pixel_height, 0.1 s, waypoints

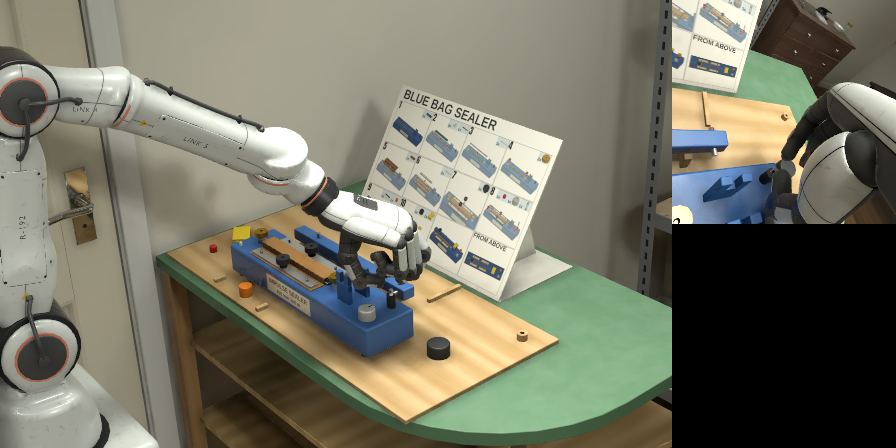R 42 852 1491, 13 99 -1, 99 -13 -1, 4, tips 24 48 154, 25 86 156, 9 62 105, -14 58 92, -31 57 83. Base. Camera 960, -2 44 90, 100 5 0

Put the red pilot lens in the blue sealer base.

R389286108499500501499t500500500i500499501m500500500r500500500l501499501 B500501500
